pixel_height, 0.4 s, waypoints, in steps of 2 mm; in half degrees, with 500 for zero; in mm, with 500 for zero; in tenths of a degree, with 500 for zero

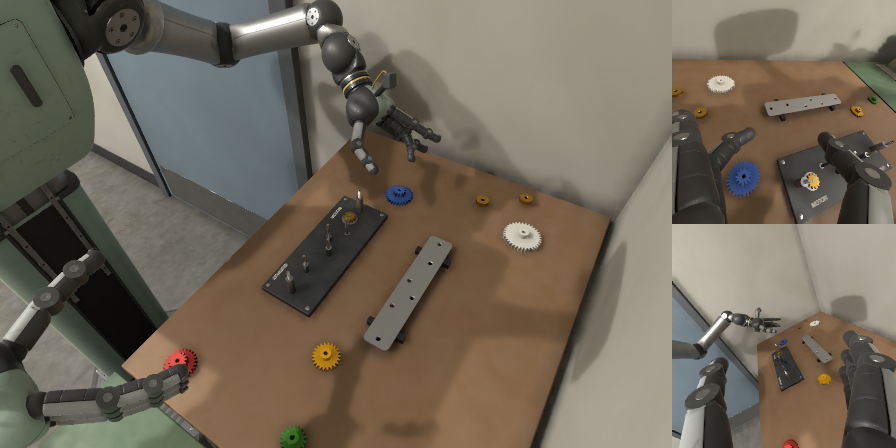R -216 360 203, 70 16 70, 63 33 -70, 126, tips 0 -75 145, 23 74 147, 0 74 147, -23 74 147. L 82 534 631, 39 52 -76, -83 -16 -54, 72, tips 0 49 145, 23 -99 132, 0 -41 147, -23 -99 132. Base. Camera 1527, -4 75 66, 100 5 0

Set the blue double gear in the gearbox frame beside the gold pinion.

R127321583500500500500 L395167476518472505475t500491500i500497497m500511498r500497497 B500500500
